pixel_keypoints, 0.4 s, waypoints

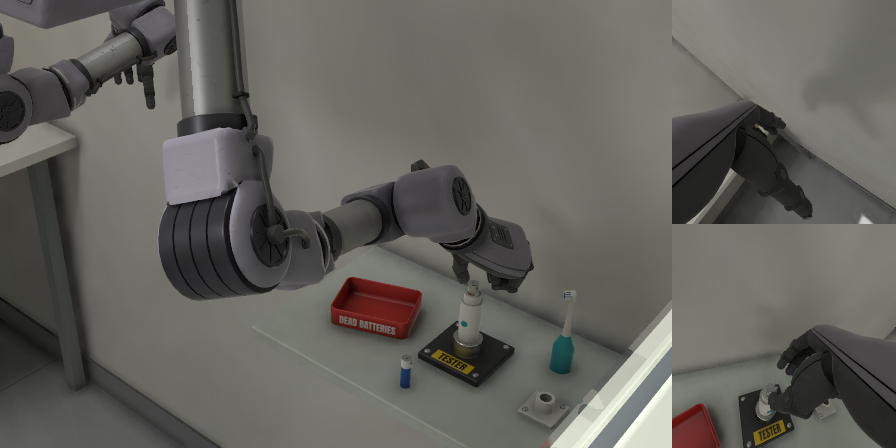R 195 66 1193, -8 58 81, 98 -9 17, 35, tips 15 22 124, 23 71 125, 5 72 125, -11 40 66, -27 38 59. L -344 -240 1600, 1 83 55, 40 50 -77, 96, tips 15 12 123, 26 -105 124, 5 -106 125, -16 -106 122, -40 -102 103. Base. Camera 818, 1 -86 -52

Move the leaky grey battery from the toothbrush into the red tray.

R658510518618589517657582516t500500500i500500500m500500500r500500500l500500499 L298202500315318500300280500 B500500500
